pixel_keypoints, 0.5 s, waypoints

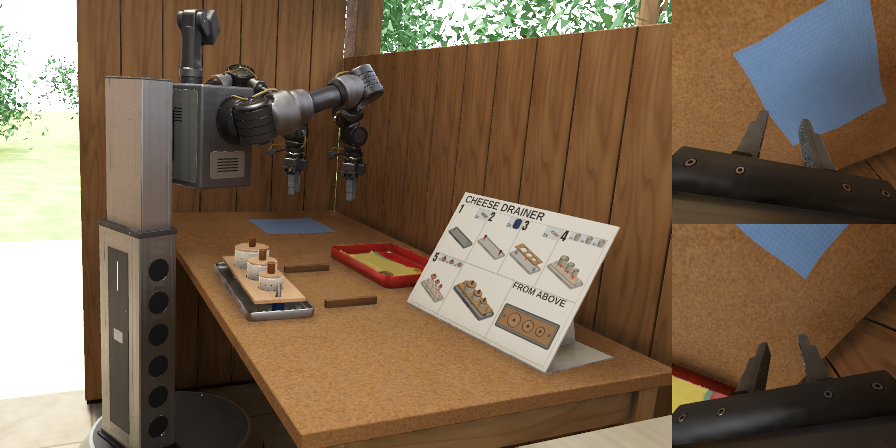R 52 -98 2110, -4 96 27, 28 -25 93, 36. L -148 -120 2163, -3 96 27, 28 -25 93, 39. Base. Camera 458, 6 -98 -19

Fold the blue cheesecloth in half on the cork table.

R471413505462466505477463500 L436403542442451535428453543 B500500500
